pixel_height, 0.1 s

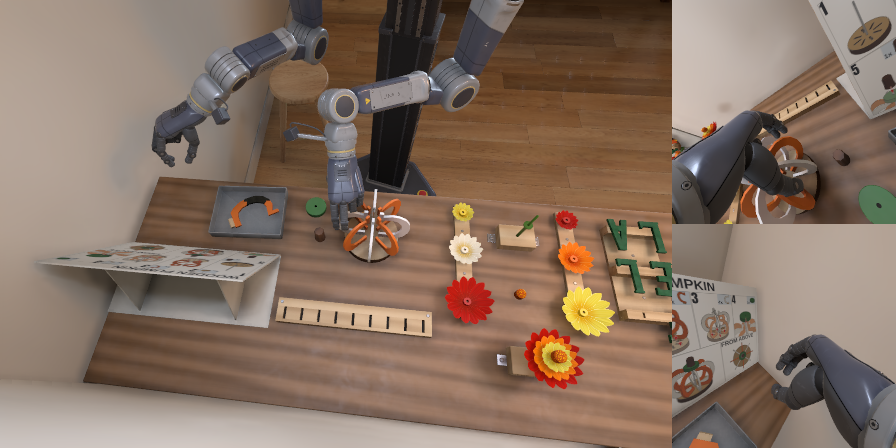R -386 667 493, -24 93 -26, -91 -31 -27, 21, tips 16 29 124, 23 65 126, 7 64 125, -10 40 66, -21 40 59. L -21 749 399, 2 100 -8, -6 8 100, 75, tips 15 -2 124, 24 -92 126, 6 -92 125, -10 -41 66, -21 -39 60. Base. Camera 908, -3 90 43, 100 4 0

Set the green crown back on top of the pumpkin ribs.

R178158241500500500501t500500500i500500500m500501500r500500500l499500499 L332204145499531505500t500501500i500500500m500499500r500500500l501500500 B500500500
